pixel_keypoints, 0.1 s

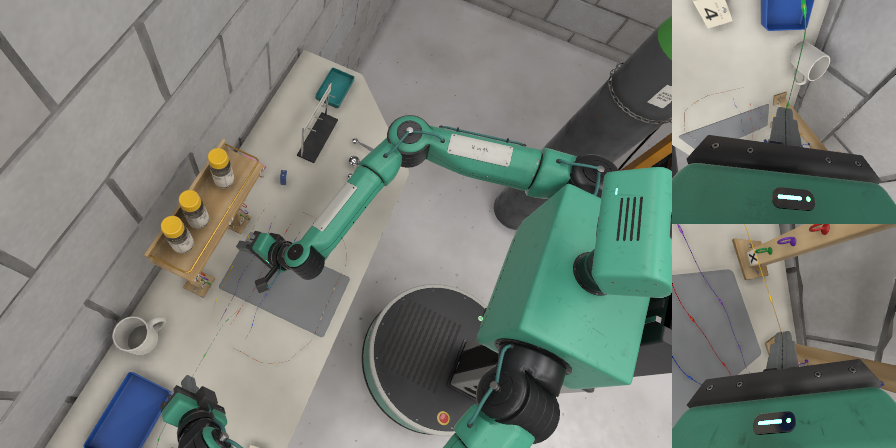R -235 56 1136, -79 -12 60, -45 -56 -70, 0. L -298 322 908, -41 -27 87, -66 -57 -48, 0. Base. Camera 2044, 9 -39 -92

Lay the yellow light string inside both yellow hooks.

R449548488413535480407527473 L361794500348732498358740501 B500500500
